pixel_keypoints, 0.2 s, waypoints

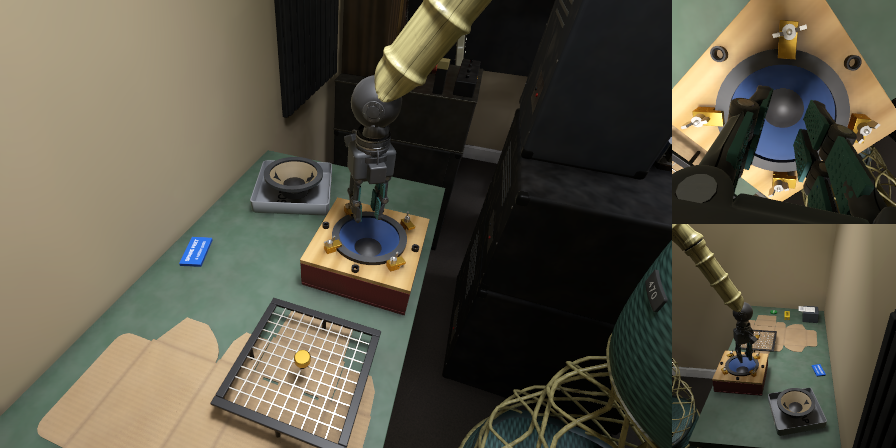R 65 -35 793, -2 75 66, 98 -12 17, 33. Camera 644, 2 -76 -65

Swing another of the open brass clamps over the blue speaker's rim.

R541414474526495466545480487
